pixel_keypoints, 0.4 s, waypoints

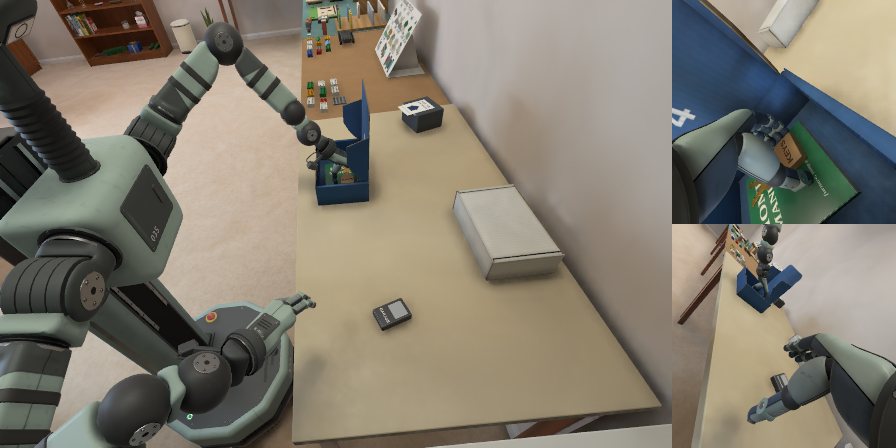R -86 183 585, 26 41 87, 47 -84 26, 81, tips 13 -11 103, 18 89 104, 3 89 105, -10 90 102. L 37 -138 1030, 10 68 72, -99 9 5, 58, tips 13 -2 104, 18 -72 105, 3 -72 105, -11 -73 102. Base. Camera 1462, -9 -69 -72

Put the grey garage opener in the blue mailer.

R421631500t500500500i500500500m500500500r500499500 L494361447488415452511412451t500496500i500500500m500500500r500500500 B500500500
